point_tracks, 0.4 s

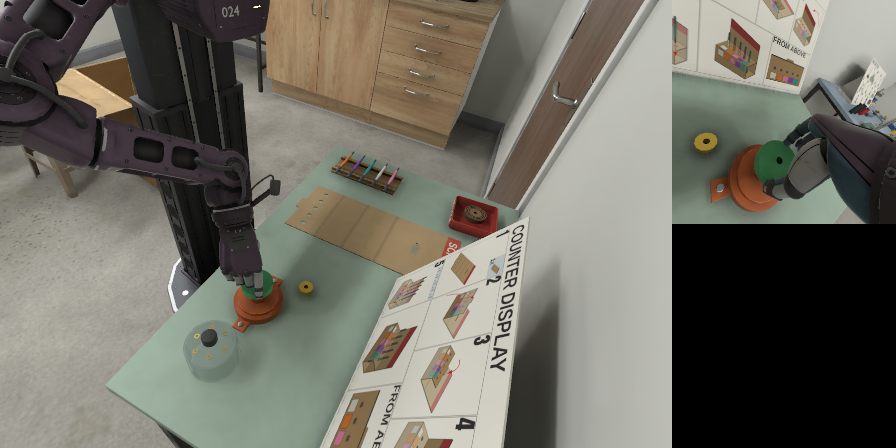R -141 101 630, 0 69 72, 28 70 -66, 32, tips 12 9 105, 13 69 105, 5 38 53, -9 36 47, -18 35 43. Base. Camera 598, 10 -71 -70
0: (243.2, 235.1, 0.543)
1: (253.8, 268.6, 0.647)
2: (257.5, 291.9, 0.612)
3: (0.012, 0.009, 0.105)
4: (0.013, 0.069, 0.105)
5: (0.005, 0.038, 0.053)
6: (-0.009, 0.036, 0.047)
7: (-0.018, 0.035, 0.043)
base: (0.000, 0.000, 0.000)

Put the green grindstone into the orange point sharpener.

0: (243.4, 237.0, 0.546)
1: (254.4, 273.3, 0.645)
2: (257.0, 289.6, 0.621)
3: (0.013, 0.025, 0.103)
4: (0.014, 0.054, 0.104)
